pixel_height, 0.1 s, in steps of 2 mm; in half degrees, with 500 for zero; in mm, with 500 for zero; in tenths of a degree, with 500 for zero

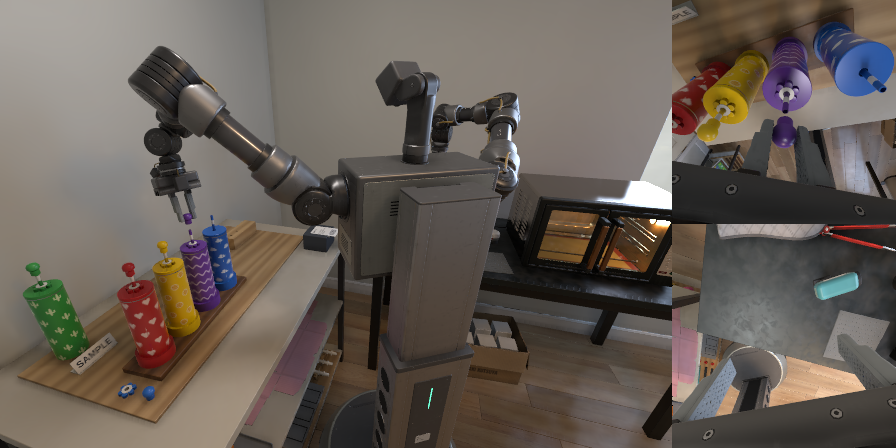R 450 418 1355, 0 100 0, 97 0 24, 110. L -426 357 810, 17 97 -17, 69 0 72, 24. Base. Camera 1532, 0 43 90, 100 0 0

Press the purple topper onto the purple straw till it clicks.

R434179557 L187218583500500500492 B500500500
